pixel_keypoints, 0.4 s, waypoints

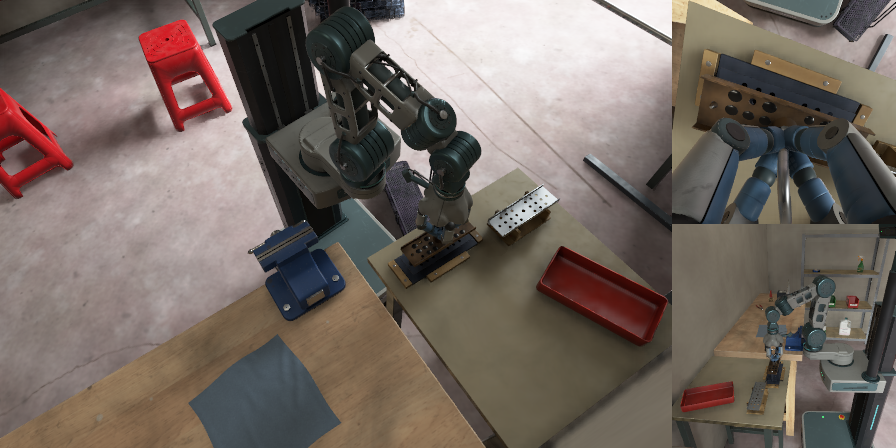R 239 13 1019, 10 52 85, 99 -14 -3, 0, tips 0 -10 157, 10 0 158, 0 9 157, -9 0 157. Base. Camera 1874, -10 -52 -85

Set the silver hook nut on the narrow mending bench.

R608464500601512496605502505t500526482i458500464m500460466r539500466 B500500500
